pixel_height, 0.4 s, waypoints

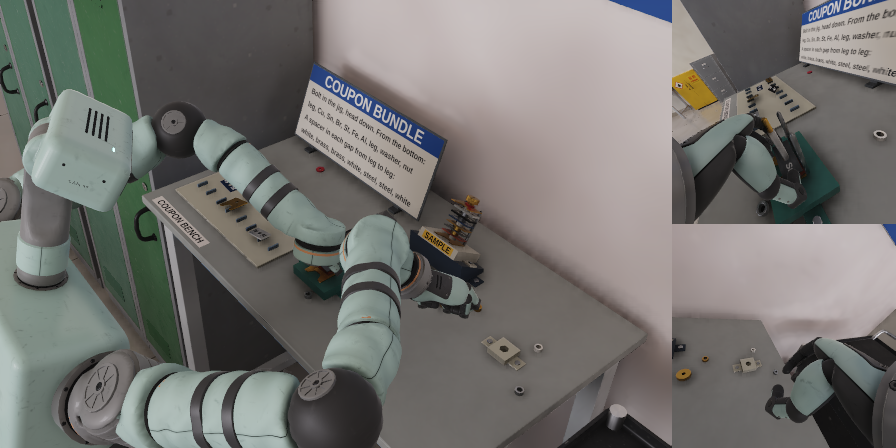R 159 780 808, 8 93 37, 98 0 -22, 11, tips 14 23 91, 14 56 92, 6 37 62. L -19 905 1060, 33 91 25, 61 0 -79, 27, tips 13 -13 91, 13 -66 92, 5 -37 53. Base. Camera 937, 0 61 79, 100 0 0

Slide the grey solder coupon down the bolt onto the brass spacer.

R445309155500500500501t500500500i500500500m500500500 L325261032501501499499m500500500 B500500500
